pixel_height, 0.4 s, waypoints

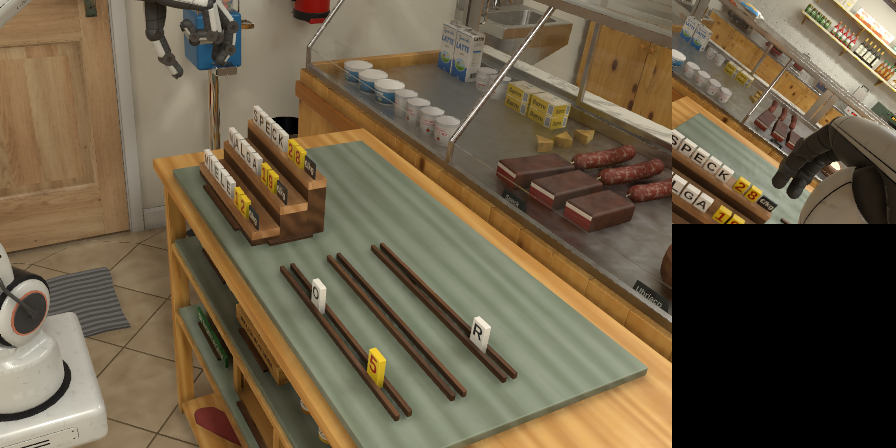R -226 409 1255, 22 97 10, 86 -24 45, 60, tips 21 26 177, 34 107 179, 9 107 178, -14 57 94, -30 56 84. Base. Camera 784, 3 51 86, 100 -6 0

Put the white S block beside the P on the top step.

done
